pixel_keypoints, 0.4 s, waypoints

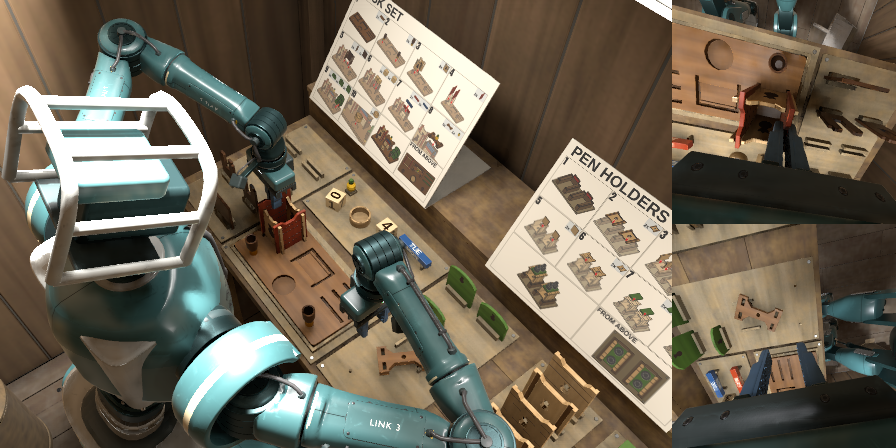R 63 172 1161, 0 60 80, -78 50 -37, 36. L -128 -49 1389, 0 61 80, -59 -65 49, 5. Base. Camera 1191, -1 -60 -80

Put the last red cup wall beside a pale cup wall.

R538590500 L434416512437468510441476513 B499500500
